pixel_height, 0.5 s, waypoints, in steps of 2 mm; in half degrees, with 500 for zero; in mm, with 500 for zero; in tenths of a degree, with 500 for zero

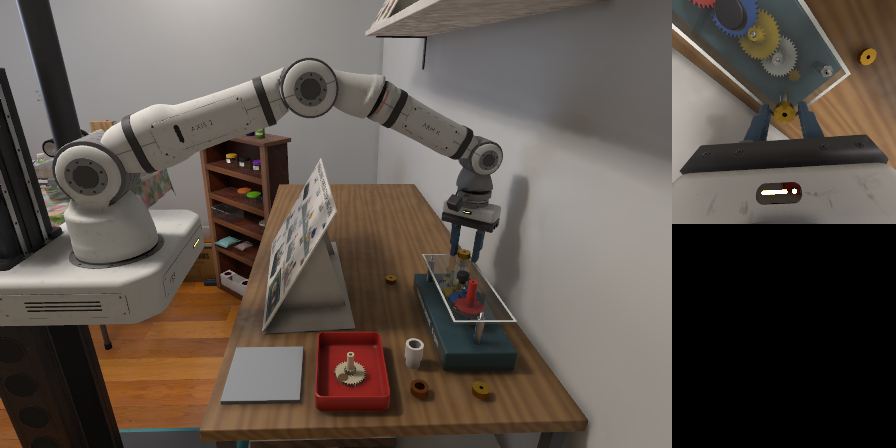R 294 407 795, 0 100 1, -79 -1 61, 38. Base. Camera 1324, 0 39 92, 100 -1 0

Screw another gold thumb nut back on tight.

R460236477500481500500 B500500500
